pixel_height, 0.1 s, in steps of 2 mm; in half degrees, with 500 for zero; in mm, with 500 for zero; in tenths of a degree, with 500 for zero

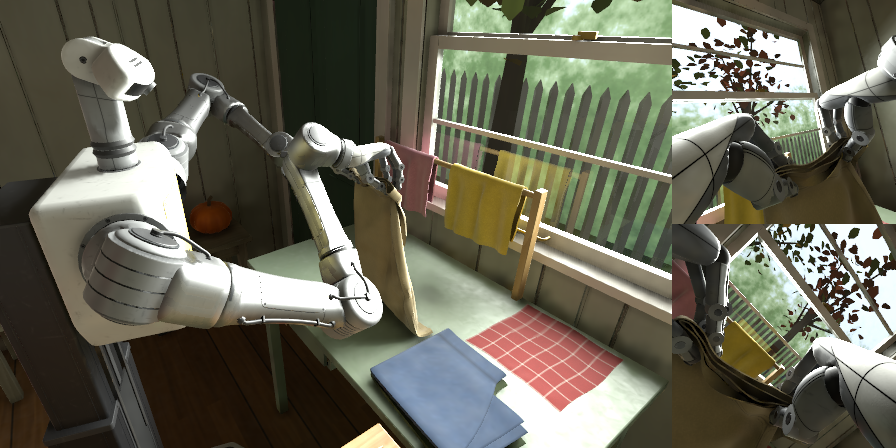R 123 367 900, 53 85 7, 73 -50 46, 1, tips 16 32 134, 24 48 134, 6 50 135, -11 52 131. L 57 378 997, 66 63 -41, -74 65 -20, 1, tips 16 -37 135, 26 -54 136, 7 -55 137, -11 -51 132. Base. Camera 1598, -1 46 89, 100 2 0

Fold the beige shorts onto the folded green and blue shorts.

R393174626500501500499t505539482i494481489m498488493r500500500 L362166620500500500499t506455477i491524487m499516491r500500500 B500500500
